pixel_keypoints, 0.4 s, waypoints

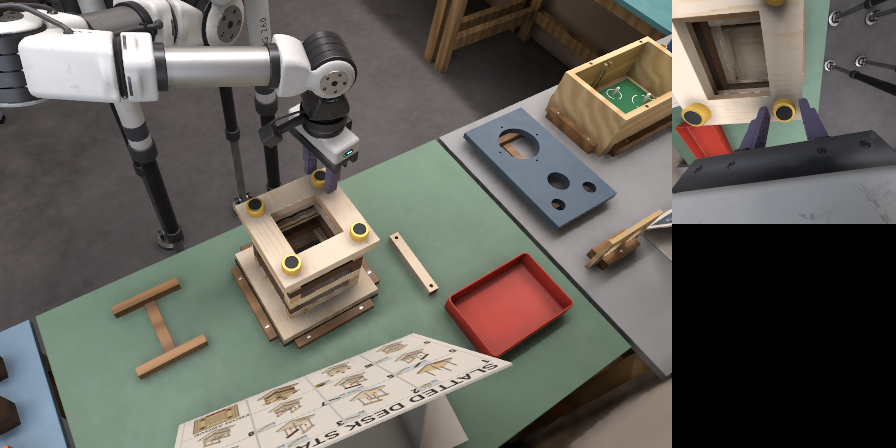R -25 -80 818, -6 55 83, -65 -65 39, 42. Base. Camera 841, 6 -56 -83

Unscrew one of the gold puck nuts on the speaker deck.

R487349500488432510480421490 B500500500
